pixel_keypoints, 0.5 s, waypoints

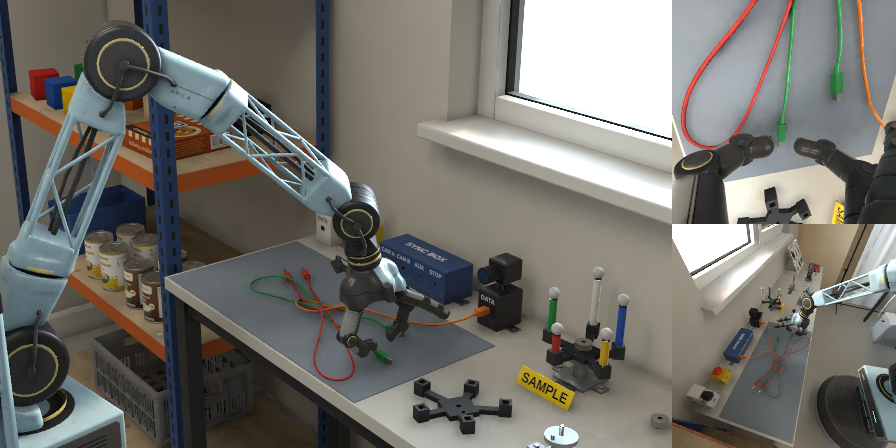R 84 217 1928, 19 86 48, 80 -42 43, 23, tips 0 -24 158, 30 125 157, 0 22 160, -30 124 157. Camera 1688, 0 -93 -37

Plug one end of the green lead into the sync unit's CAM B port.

R532598501536685503550673500t500505500i500500500m500495500r500500500
